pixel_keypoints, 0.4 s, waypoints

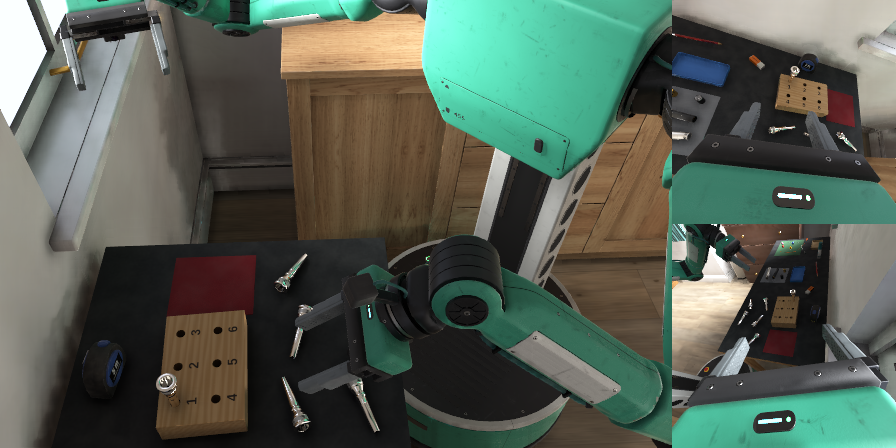R -311 -221 893, 29 94 -17, -94 25 -24, 110. L -30 148 706, -76 44 48, -9 -80 59, 68. Camera 840, 0 -67 -74

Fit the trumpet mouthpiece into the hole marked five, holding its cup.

R269165500332261500242286500 L423610629359650602370737605
